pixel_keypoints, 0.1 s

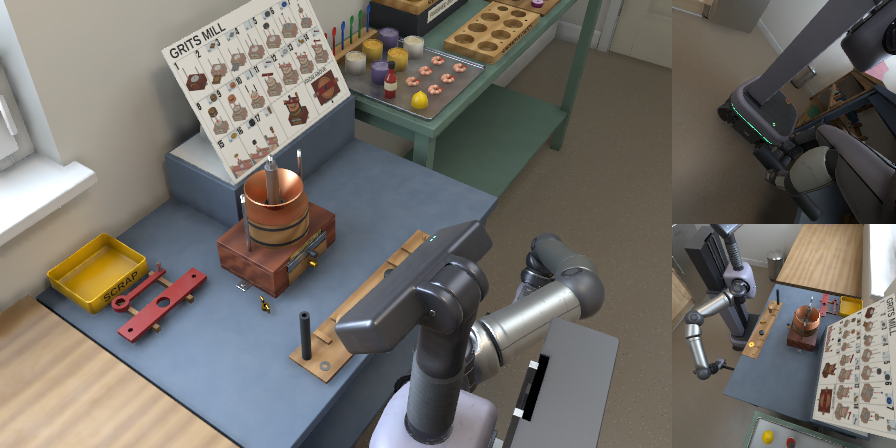R 425 242 1538, 1 73 69, -55 58 -61, 12, tips 12 27 105, 20 52 105, 5 51 105, -8 36 47. Base. Camera 1795, -1 -73 -69

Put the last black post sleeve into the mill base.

R696589483688637482685646487t501515495i499493497m500491496r500500500
